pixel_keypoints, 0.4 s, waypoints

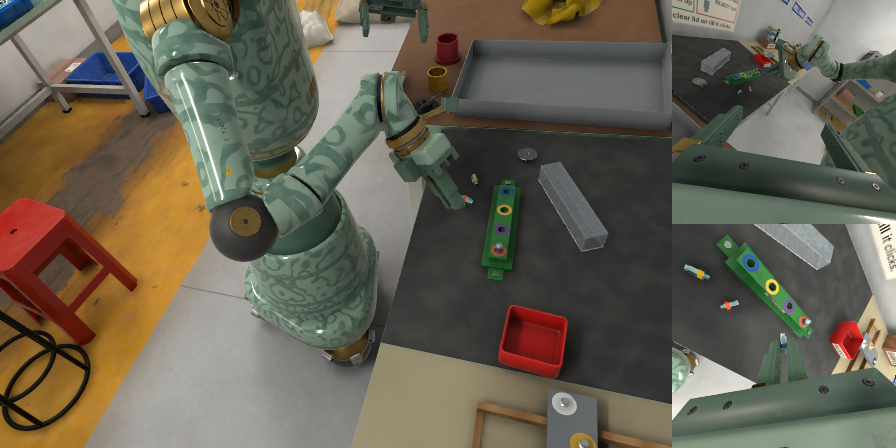R 195 -39 797, 60 73 32, 39 9 -92, 10. L 121 -390 969, 2 91 -42, -99 -5 -14, 110. Base. Camera 682, -18 -65 -74

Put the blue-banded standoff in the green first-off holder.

R597358524624455496637449506 L554153500 B500500500
